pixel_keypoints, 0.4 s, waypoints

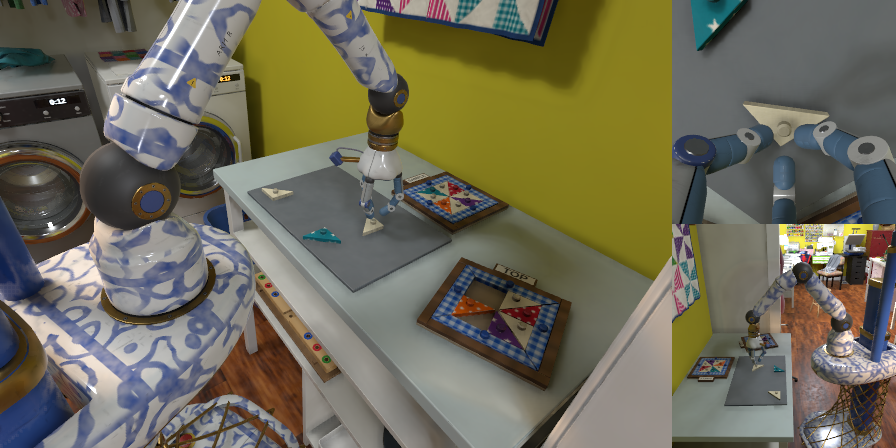R 85 -32 863, -4 82 57, 55 -46 70, 20, tips 0 -18 146, 15 9 146, -16 9 146. Base. Camera 520, 4 -82 -57

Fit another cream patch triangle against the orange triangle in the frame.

R541418517531497513542483518t500501500i500500500m500500500 B500500500
